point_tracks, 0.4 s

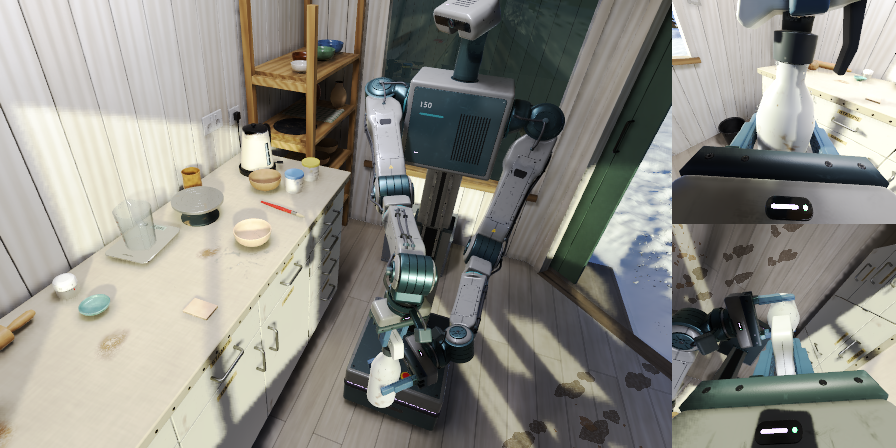R 118 244 849, -10 74 66, -94 15 -30, 23. L 99 350 912, -93 30 -19, -33 -55 77, 64. Camera 919, 5 -82 -57
0: (401.6, 303.0, 0.769)
1: (399.0, 334.8, 0.855)
2: (380.9, 339.6, 0.842)
10: (424.8, 356.1, 0.934)
11: (370.9, 360.3, 0.944)
12: (386.0, 391.0, 0.880)

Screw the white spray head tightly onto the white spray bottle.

0: (401.7, 302.7, 0.769)
1: (394.2, 335.8, 0.852)
2: (385.8, 338.0, 0.845)
10: (424.9, 355.3, 0.934)
11: (371.8, 361.1, 0.940)
12: (385.1, 388.2, 0.884)
